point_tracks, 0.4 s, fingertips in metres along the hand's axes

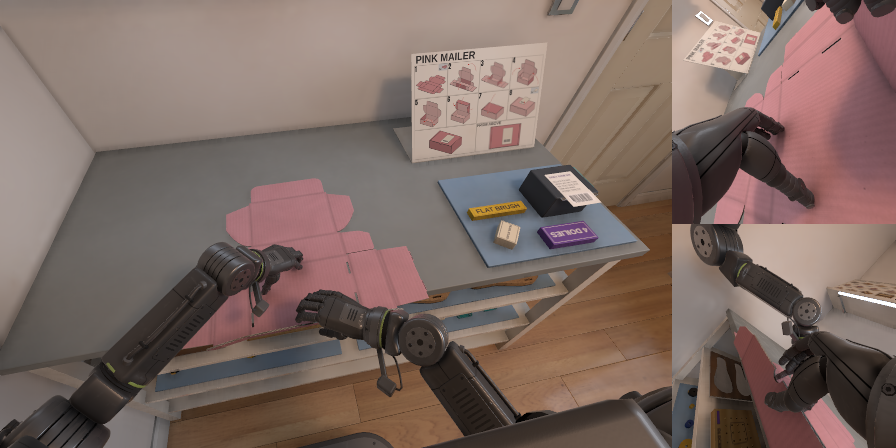R -43 184 564, -57 34 75, -74 -61 -28, 40, tips 12 13 105, 18 66 105, 3 66 105, -10 66 102, -23 68 92. L -120 119 693, -11 51 85, -73 54 -42, 81, tips 13 11 103, 17 -86 105, 4 -91 105, -11 -90 102, -24 -88 86. Base. Head -11 50. Camera 622, 0 -64 -77
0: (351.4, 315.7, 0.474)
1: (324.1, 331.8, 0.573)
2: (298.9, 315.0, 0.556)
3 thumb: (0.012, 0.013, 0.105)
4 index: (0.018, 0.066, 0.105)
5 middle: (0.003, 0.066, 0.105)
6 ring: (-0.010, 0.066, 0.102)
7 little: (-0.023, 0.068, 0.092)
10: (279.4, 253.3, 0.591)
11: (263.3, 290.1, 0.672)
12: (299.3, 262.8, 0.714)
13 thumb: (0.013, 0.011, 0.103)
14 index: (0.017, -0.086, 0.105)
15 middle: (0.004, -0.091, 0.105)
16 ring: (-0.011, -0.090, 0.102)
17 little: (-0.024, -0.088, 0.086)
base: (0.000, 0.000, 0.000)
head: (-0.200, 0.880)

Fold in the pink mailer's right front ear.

0: (380.4, 308.1, 0.479)
1: (352.8, 330.3, 0.582)
2: (313.1, 303.4, 0.548)
3 thumb: (0.013, -0.009, 0.104)
4 index: (0.018, 0.087, 0.105)
5 middle: (0.003, 0.088, 0.105)
6 ring: (-0.010, 0.088, 0.102)
7 little: (-0.023, 0.085, 0.088)
10: (278.3, 258.9, 0.560)
11: (264.2, 299.8, 0.637)
12: (294.7, 269.2, 0.683)
13 thumb: (0.021, 0.001, 0.106)
14 index: (0.018, -0.086, 0.105)
15 middle: (0.004, -0.087, 0.105)
